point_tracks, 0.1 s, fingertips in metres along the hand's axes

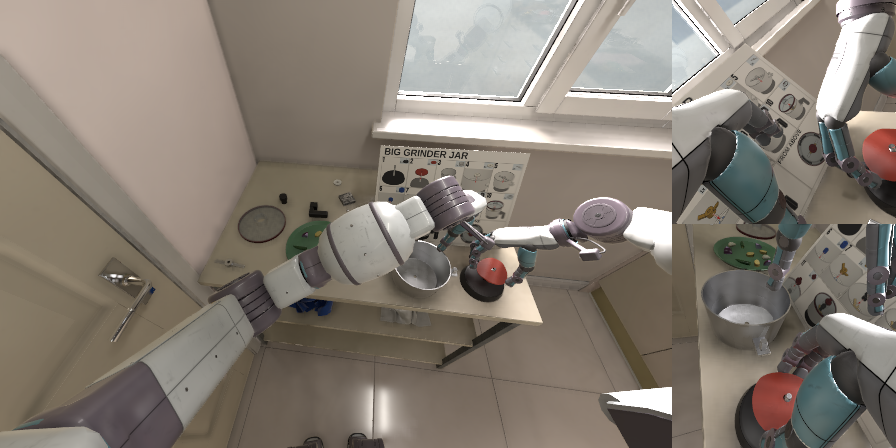R 429 128 687, -11 81 57, -72 -46 51, 71, tips 21 12 153, 34 103 155, 9 103 155. L 332 12 685, 14 51 85, -70 66 -28, 119, tips 21 14 152, 30 -130 154, 6 -130 154. Base. Camera 1511, 0 -63 -78
0: (514.9, 235.2, 0.618)
1: (509.8, 279.2, 0.664)
2: (475.2, 260.7, 0.710)
3 thumb: (0.021, 0.012, 0.153)
4 index: (0.034, 0.103, 0.155)
5 middle: (0.009, 0.103, 0.155)
10: (470.4, 201.6, 0.584)
11: (441.8, 244.7, 0.666)
12: (470.5, 210.8, 0.705)
13 thumb: (0.021, 0.014, 0.152)
14 index: (0.030, -0.130, 0.154)
15 middle: (0.006, -0.130, 0.154)
base: (0.000, 0.000, 0.000)

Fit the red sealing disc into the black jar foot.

0: (511.5, 238.7, 0.630)
1: (506.4, 281.5, 0.676)
2: (473.3, 263.6, 0.721)
3 thumb: (0.021, 0.013, 0.153)
4 index: (0.033, 0.102, 0.155)
10: (470.3, 201.7, 0.584)
11: (441.8, 244.7, 0.666)
12: (470.5, 210.9, 0.705)
13 thumb: (0.021, 0.013, 0.152)
